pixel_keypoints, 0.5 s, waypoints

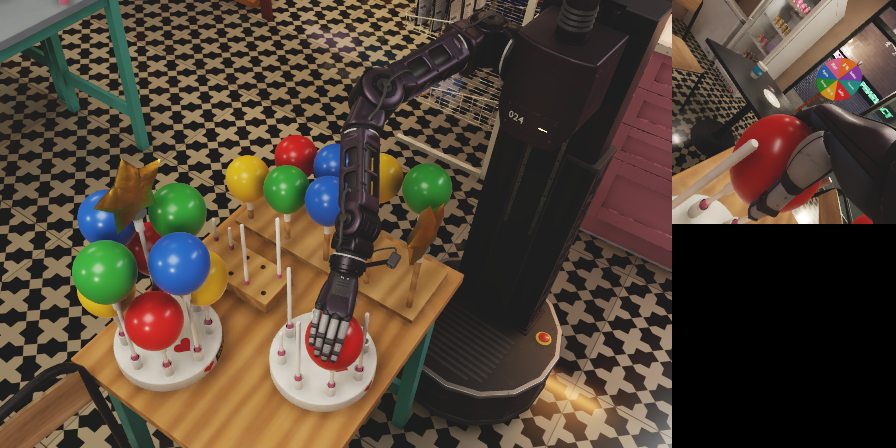R -1 199 1144, -21 86 47, -16 44 -88, 81, tips 14 -17 100, 18 93 102, 3 89 106, -11 87 103, -24 85 87. Base. Camera 1204, 4 -67 -74

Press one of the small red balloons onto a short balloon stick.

R514591509504650507495700511t498507502i499491503m502490501r500499500l500501500
